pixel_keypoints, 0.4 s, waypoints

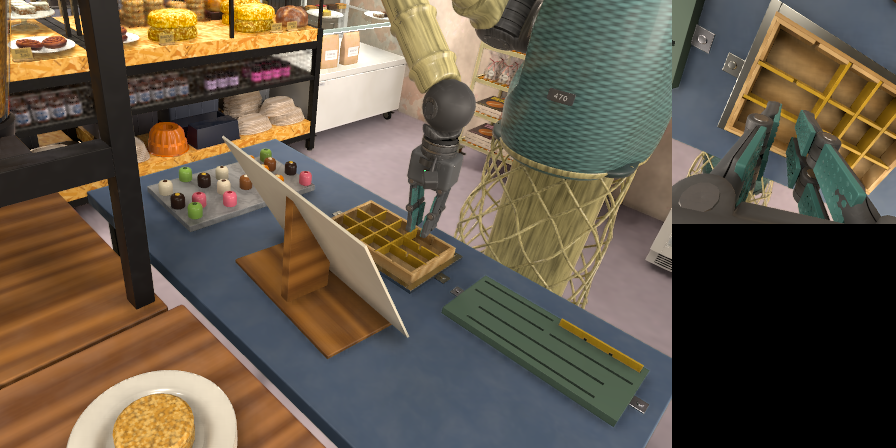R 166 -5 977, -10 83 54, -83 -37 42, 18. Camera 586, 10 -84 -54

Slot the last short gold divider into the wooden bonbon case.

R653447434647536445625531432
